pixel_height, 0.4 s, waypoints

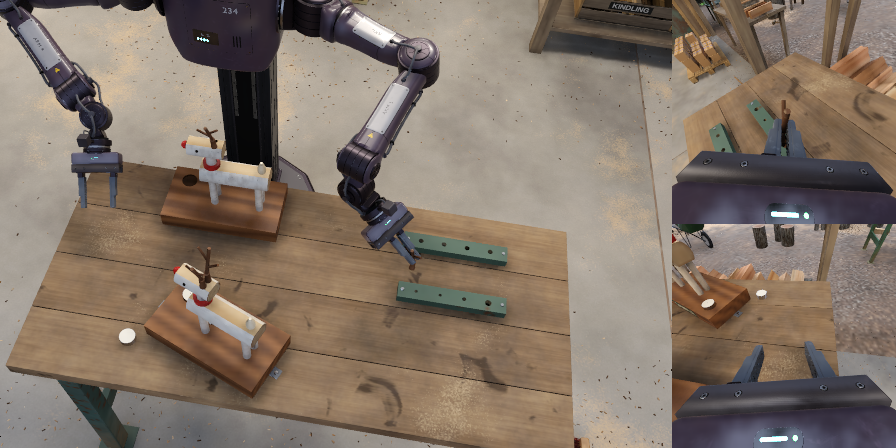R -494 1417 978, 5 57 -82, -100 0 -6, 58. L 255 1360 817, 66 55 -51, -72 26 -64, 6. Base. Camera 1547, 5 83 55, 100 -6 0

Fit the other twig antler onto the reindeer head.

R097202130500500500500 L382239220500550500494 B500500500
